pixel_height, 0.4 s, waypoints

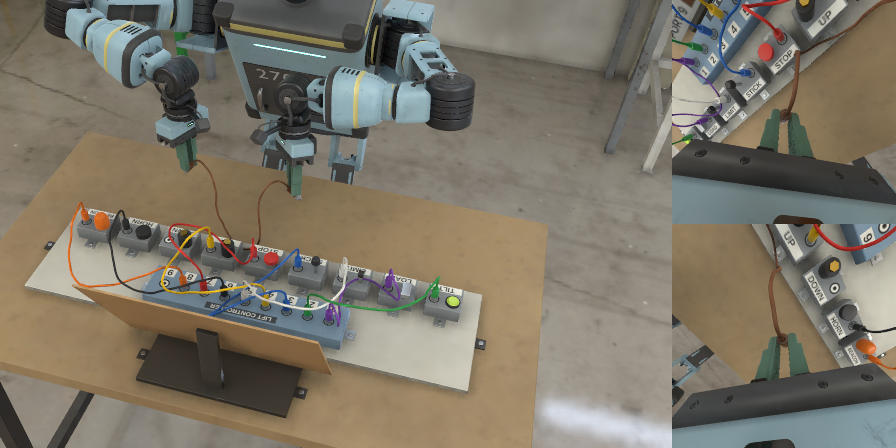R -281 1071 1250, 3 99 -11, -59 -7 -80, 13. L -45 1070 1176, 2 96 -29, -36 28 89, 13. Base. Camera 1234, 3 71 71, 100 -4 0

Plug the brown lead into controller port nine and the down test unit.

R166181160477509464487 L225195177490472545487 B500500500
